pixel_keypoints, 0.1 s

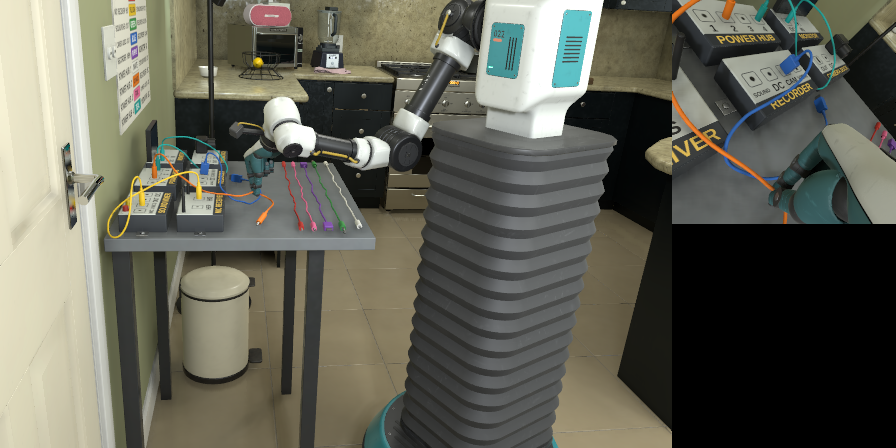R -195 -83 1482, -5 94 34, -51 -32 80, 0, tips 16 43 125, 17 52 126, 6 45 63, -10 43 56, -22 41 51. Base. Camera 1338, 6 -94 -34

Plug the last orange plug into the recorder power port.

R421378501t503530486i506469484m500500500r500500500l500500500 B500500500
